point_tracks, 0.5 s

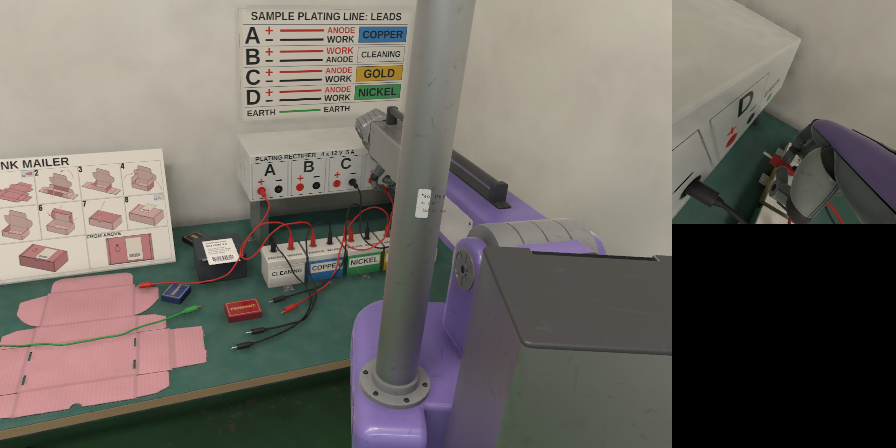R 128 -84 1525, -28 77 57, 92 5 39, 0, tips 20 37 104, 19 58 104, 7 32 70, -8 29 64, -17 31 57. Base. Camera 819, 5 -88 -47
0: (398.3, 154.0, 1.456)
1: (379.4, 191.4, 1.521)
2: (386.0, 191.9, 1.529)
3: (0.020, 0.037, 0.104)
4: (0.019, 0.058, 0.104)
5: (0.007, 0.032, 0.070)
6: (-0.008, 0.029, 0.064)
7: (-0.017, 0.031, 0.057)
base: (0.000, 0.000, 0.000)

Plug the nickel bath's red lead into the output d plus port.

0: (390.2, 151.1, 1.498)
1: (372.3, 187.5, 1.563)
2: (378.9, 188.1, 1.571)
3: (0.021, 0.057, 0.088)
4: (0.023, 0.042, 0.093)
5: (0.007, 0.032, 0.071)
6: (-0.008, 0.029, 0.063)
7: (-0.017, 0.031, 0.058)
